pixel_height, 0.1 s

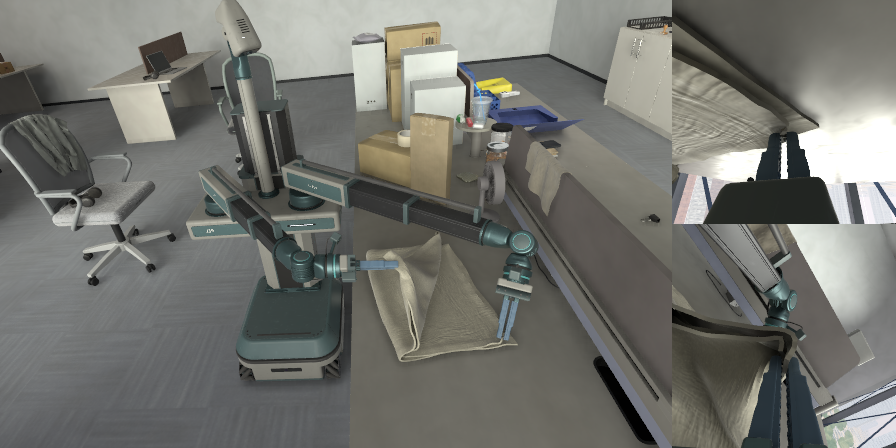R 81 662 833, 100 5 -4, 1 -79 -62, 5. L 341 824 720, -34 73 -60, 90 7 -43, 5. Camera 848, -6 53 85, 99 10 0

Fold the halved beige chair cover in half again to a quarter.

R392262191499500498495 L501327042490500506502
